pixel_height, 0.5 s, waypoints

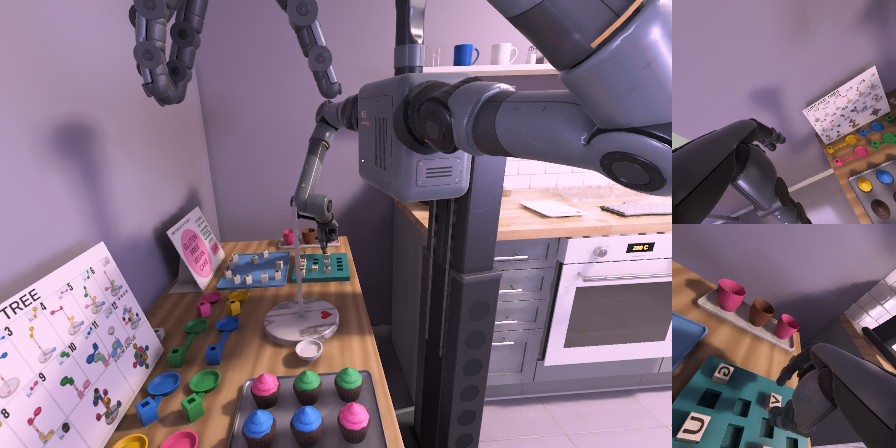R -53 486 1197, 0 100 0, 25 0 97, 16, tips 17 24 123, 26 69 125, 6 44 74, -13 40 66. L -63 -22 281, 0 100 0, 97 0 23, 96, tips 17 13 122, 29 -106 123, 6 -107 125, -18 -107 121. Base. Camera 549, -1 31 95, 100 3 0

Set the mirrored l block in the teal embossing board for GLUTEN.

R281252061500515500501t500499500i500500500m500500500r500500501 L251082571 B500500500
